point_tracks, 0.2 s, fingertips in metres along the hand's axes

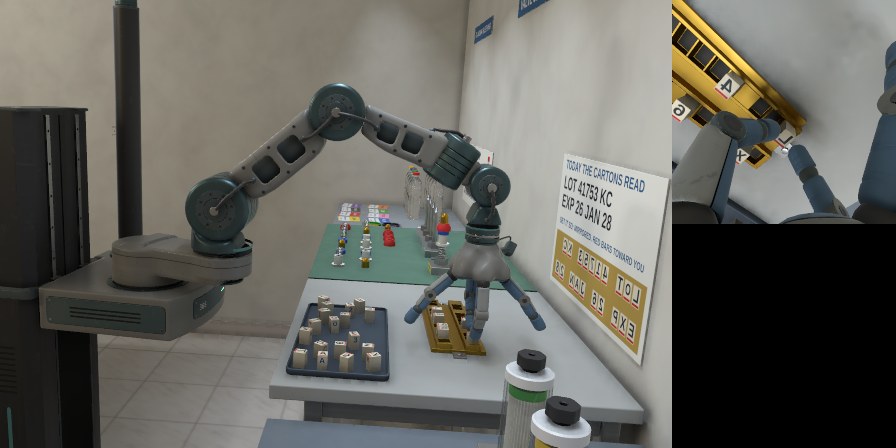R 252 187 1113, -5 98 19, -4 19 -98, 19, tips 0 -19 158, 118 0 143, 0 20 158, -116 0 144. Base. Camera 437, 5 -98 -19
0: (478.7, 261.7, 1.089)
1: (470.8, 321.4, 1.132)
2: (474.6, 329.1, 1.093)
3 thumb: (0.000, -0.019, 0.158)
4 index: (0.118, 0.000, 0.143)
5 middle: (0.000, 0.020, 0.158)
6 ring: (-0.116, 0.000, 0.144)
base: (0.000, 0.000, 0.000)

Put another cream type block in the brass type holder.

0: (471.3, 253.9, 1.078)
1: (463.5, 313.9, 1.124)
2: (466.9, 322.5, 1.080)
3 thumb: (0.000, -0.023, 0.158)
4 index: (0.121, 0.000, 0.141)
5 middle: (0.000, 0.023, 0.158)
6 ring: (-0.121, 0.000, 0.141)
